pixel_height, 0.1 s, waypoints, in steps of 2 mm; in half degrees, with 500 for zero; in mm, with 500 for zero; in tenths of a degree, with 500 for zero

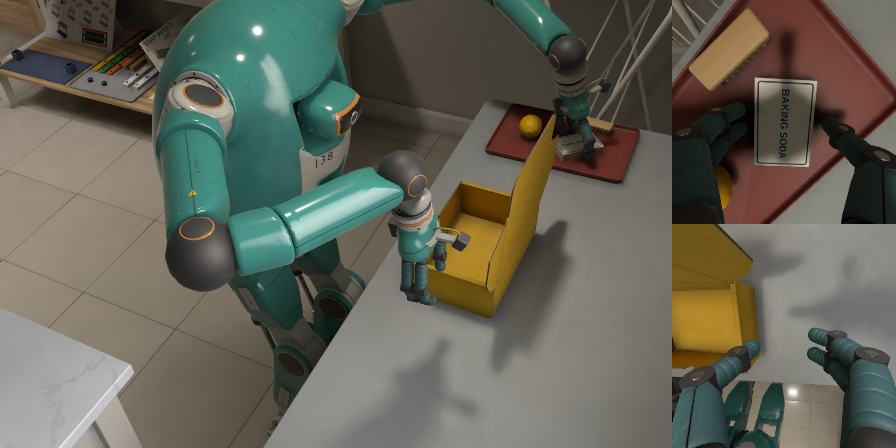R 84 883 809, 19 98 5, -45 13 -88, 50, tips 0 -35 146, 12 33 147, -12 33 147. L 455 1007 1313, 24 97 4, 22 -1 -98, 81, tips 0 50 146, 12 -48 147, -12 -48 147. Base. Camera 1835, -6 68 73, 100 8 0

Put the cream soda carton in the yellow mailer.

R431279476499500500501t500500500i500500500m500500500 L577140414500501500488t500494500i500507500m500507500 B500500500
